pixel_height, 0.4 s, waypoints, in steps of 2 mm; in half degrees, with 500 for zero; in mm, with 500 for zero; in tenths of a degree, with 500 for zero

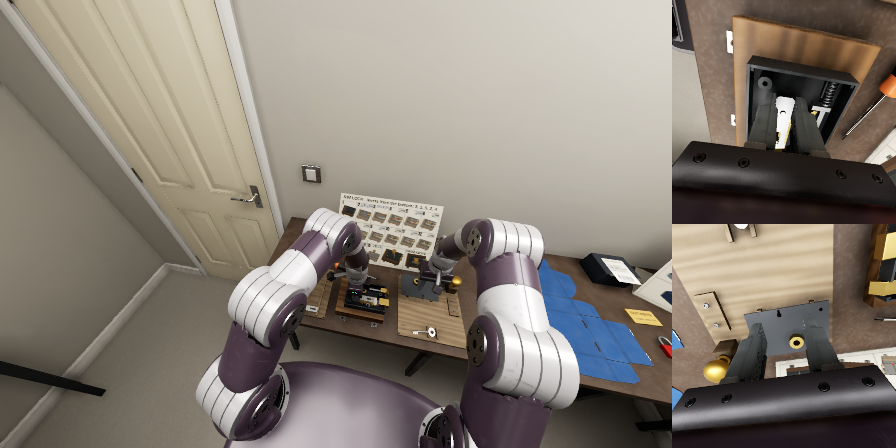R 327 728 411, 0 100 1, -98 0 20, 42. L 77 782 408, 6 100 -1, 21 0 98, 19. Base. Camera 1749, 0 70 71, 100 0 0

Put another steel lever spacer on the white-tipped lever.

R426286511 L356295481500500500492 B500500500
